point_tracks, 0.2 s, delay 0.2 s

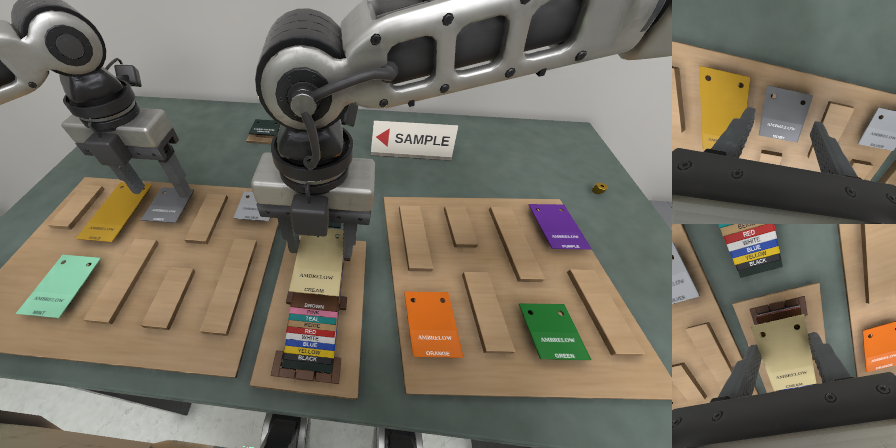R -19 25 364, 1 62 78, 99 8 -7, 57. L -278 -59 457, 0 62 78, 100 8 -6, 66. Base. Head 6 52. Camera 374, 0 -62 -78
0: (313.5, 169.6, 0.270)
1: (289.3, 240.4, 0.367)
2: (350.5, 245.5, 0.361)
10: (112.1, 115.5, 0.363)
11: (184.4, 187.1, 0.454)
12: (131.7, 183.3, 0.460)
base: (0.000, 0.000, 0.000)
head: (0.108, 0.901)

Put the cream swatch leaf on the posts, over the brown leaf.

0: (314.8, 188.0, 0.289)
1: (293.2, 250.8, 0.386)
2: (347.7, 255.5, 0.381)
